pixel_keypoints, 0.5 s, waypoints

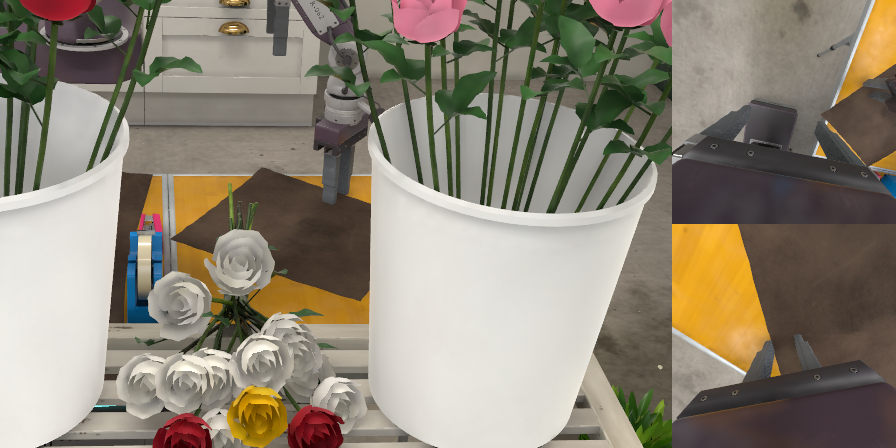R 0 -58 1884, -8 87 49, -49 39 -78, 36. L -113 -352 1997, -8 87 49, 15 49 -86, 110. Camera 1581, 8 -87 -49

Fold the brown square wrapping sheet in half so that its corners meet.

R505361500506444499491460501 L443136500443239500436204500
